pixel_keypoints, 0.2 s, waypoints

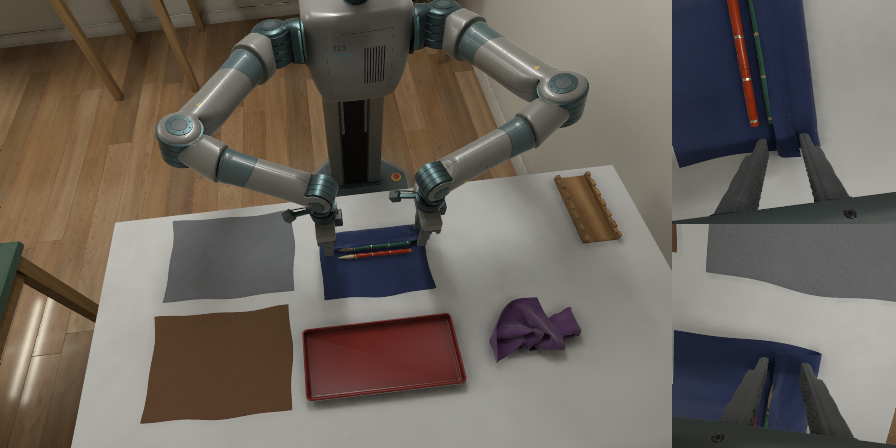R -21 56 1178, 6 49 87, -9 -87 49, 41. L 236 28 1178, 5 48 87, -9 -87 49, 41. Base. Camera 1934, -6 -51 -86

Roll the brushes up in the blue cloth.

R488501514492548512491515514 L587485514580500514585533511 B500500500
